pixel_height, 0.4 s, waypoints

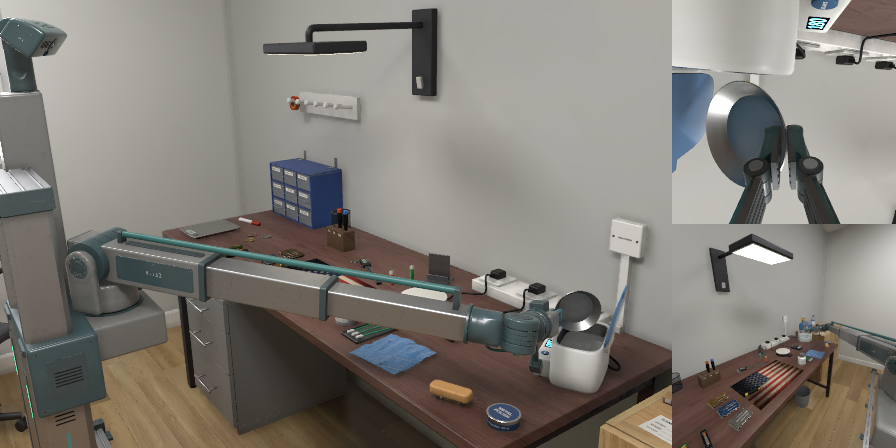R 478 628 1330, 58 20 79, -81 12 57, 5. Base. Camera 786, -1 28 96, 100 3 0

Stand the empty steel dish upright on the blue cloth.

R544309168489497500495 B500500500
